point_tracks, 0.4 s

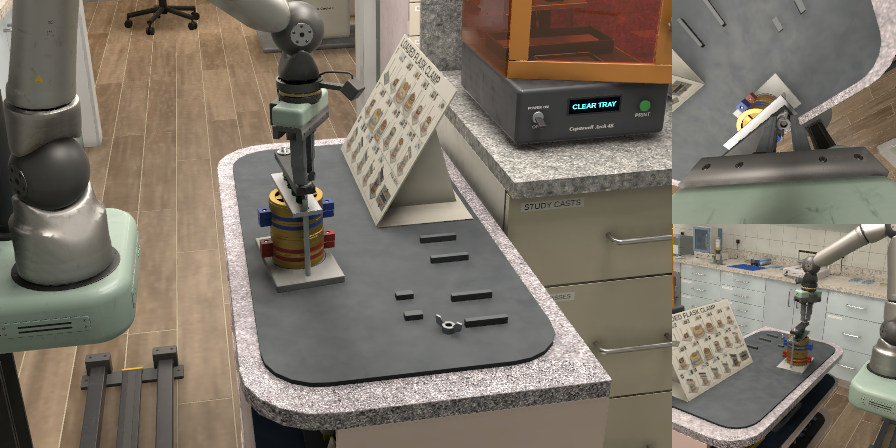R -50 -78 1394, 2 90 44, -35 42 -84, 18. Base. Camera 741, -3 -90 -44
0: (299.5, 97.0, 1.342)
1: (307.3, 167.5, 1.410)
2: (298.0, 176.6, 1.378)
base: (0.000, 0.000, 0.000)

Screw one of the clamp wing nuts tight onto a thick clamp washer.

0: (299.6, 97.3, 1.341)
1: (311.9, 170.8, 1.398)
2: (293.6, 173.7, 1.389)
